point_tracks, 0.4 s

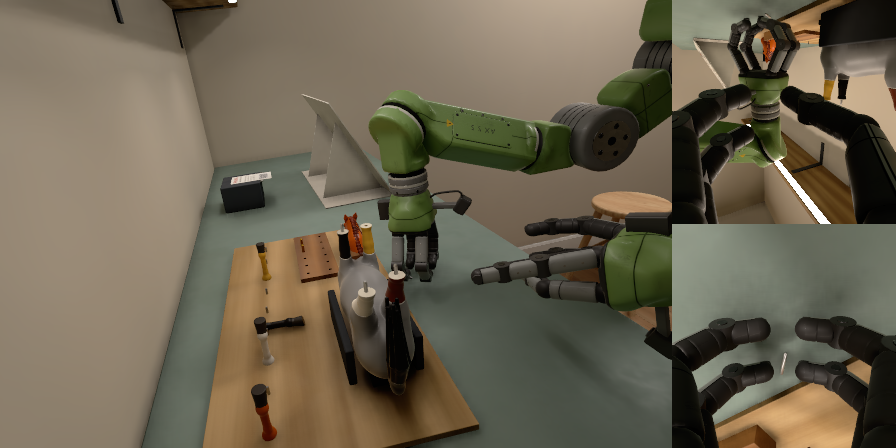R 141 84 665, 18 92 35, -36 40 -84, 16, tips 19 -16 130, 18 16 131, -18 16 130, -18 -16 131. L 217 35 451, -58 -2 81, -77 32 -54, 21, tips 18 4 145, 18 -33 147, -18 -33 146, -18 102 130. Base. Camera 359, -12 -92 -38
0: (410.4, 206.8, 0.622)
1: (420.4, 267.8, 0.680)
2: (416.5, 278.5, 0.649)
3: (0.019, -0.016, 0.130)
4: (0.018, 0.016, 0.131)
5: (-0.018, 0.016, 0.130)
6: (-0.018, -0.016, 0.131)
10: (653.8, 265.0, 0.353)
11: (514.4, 260.5, 0.440)
12: (533.0, 247.3, 0.462)
13: (0.018, 0.004, 0.145)
14: (0.018, -0.033, 0.147)
15: (-0.018, -0.033, 0.146)
16: (-0.018, 0.102, 0.130)
base: (0.000, 0.000, 0.000)

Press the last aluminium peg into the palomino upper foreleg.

0: (411.0, 211.3, 0.625)
1: (420.8, 271.7, 0.683)
2: (417.0, 282.6, 0.652)
4: (0.018, 0.016, 0.130)
5: (-0.018, 0.016, 0.131)
10: (653.9, 264.7, 0.353)
11: (514.5, 260.3, 0.440)
12: (533.1, 247.0, 0.462)
13: (0.018, 0.005, 0.145)
15: (-0.018, -0.033, 0.147)
16: (-0.018, 0.104, 0.128)
